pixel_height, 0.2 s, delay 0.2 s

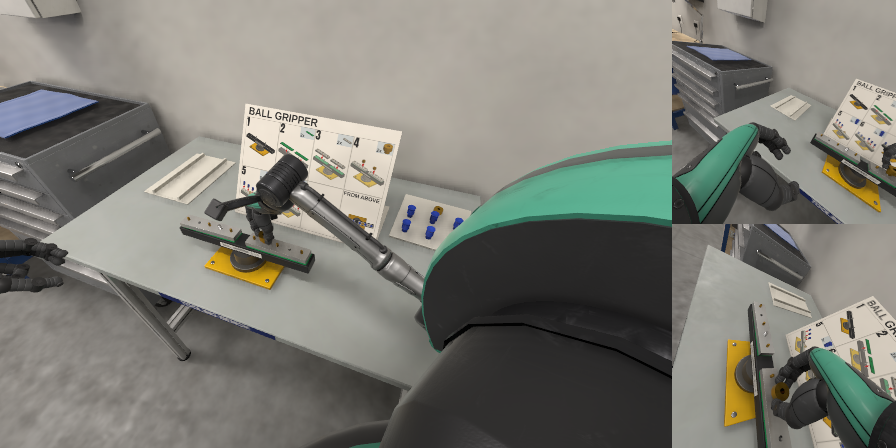R -147 450 429, 0 100 -2, -56 2 83, 19, tips 15 29 124, 24 63 125, 7 63 126, -10 43 56, -22 42 51. L -455 385 283, 66 64 39, 51 0 -86, 40, tips 15 -19 124, 24 -75 125, 7 -74 125, -10 -40 66, -22 -39 59. Base. Head -42 43. Camera 568, 1 70 72, 100 -2 0

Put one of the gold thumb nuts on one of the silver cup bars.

R263234116500585497485t501511497i499494498m500495498r500500500l500500500 L052267183500500500501t500500500i500500500m500500500r500500500l500500500 B500500500 E501500
